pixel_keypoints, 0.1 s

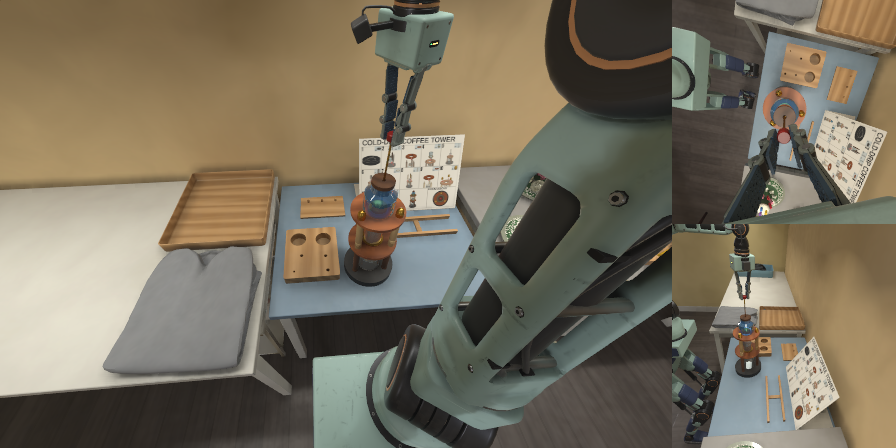R 114 -184 480, 1 65 76, -53 -64 56, 20. Base. Camera 764, 0 -64 -76

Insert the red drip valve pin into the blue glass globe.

R567264514561371515549361507 B500500500
